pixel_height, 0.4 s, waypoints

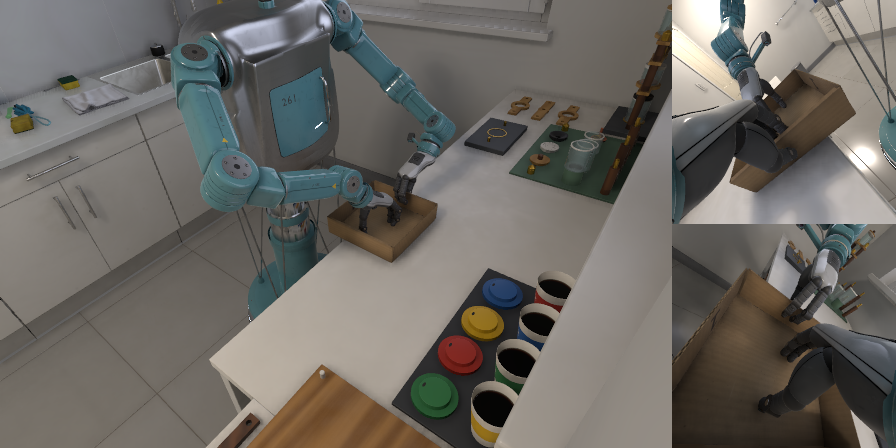R 63 728 880, 1 100 0, 87 -1 50, 71, tips 15 2 124, 21 88 125, 4 88 125. L 146 713 979, -15 97 -18, 63 24 74, 3, tips 17 -38 123, 25 -56 124, 4 -57 123. Base. Camera 743, -5 63 78, 100 7 0

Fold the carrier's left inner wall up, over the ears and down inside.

R376229002500500501496t501505501i500499500m500501501 L404197032482500515497t503465481i495521490m500509497 B500500500
